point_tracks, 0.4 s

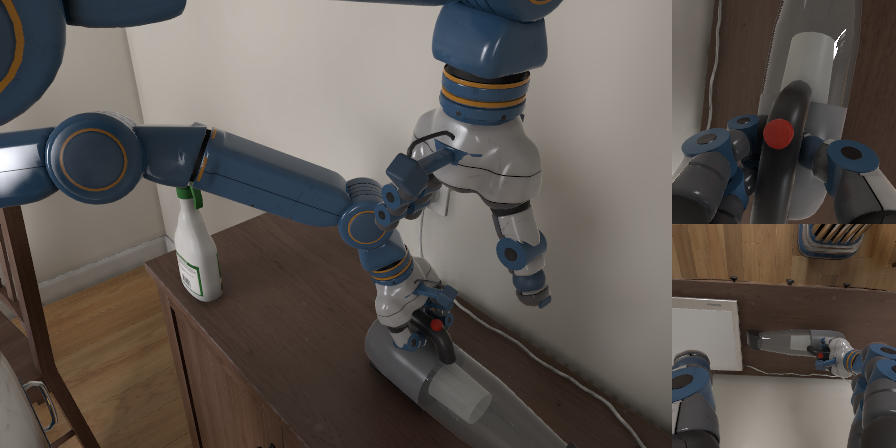R 104 13 472, 0 83 56, -64 -43 64, 115, tips 0 -72 116, 15 70 117, -15 70 117. L 127 150 812, 43 75 50, -57 65 -50, 4, tips 0 13 113, 16 -16 116, -15 -12 114. Camera 1511, 0 -83 -56
0: (480.4, 102.2, 0.406)
1: (528.1, 278.6, 0.429)
2: (401.7, 205.6, 0.515)
3: (0.000, -0.072, 0.116)
4: (0.015, 0.070, 0.117)
5: (-0.015, 0.070, 0.117)
10: (392.2, 268.0, 0.752)
11: (419.5, 334.1, 0.806)
12: (427.8, 321.6, 0.818)
13: (0.000, 0.013, 0.113)
14: (0.016, -0.016, 0.116)
15: (-0.015, -0.012, 0.114)

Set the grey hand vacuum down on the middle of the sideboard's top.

0: (479.9, 102.2, 0.405)
1: (527.8, 278.8, 0.429)
2: (401.3, 205.7, 0.515)
10: (392.5, 270.5, 0.753)
11: (420.1, 335.1, 0.809)
12: (427.1, 324.8, 0.819)
13: (0.001, 0.003, 0.107)
14: (0.013, 0.001, 0.102)
15: (-0.016, -0.006, 0.111)
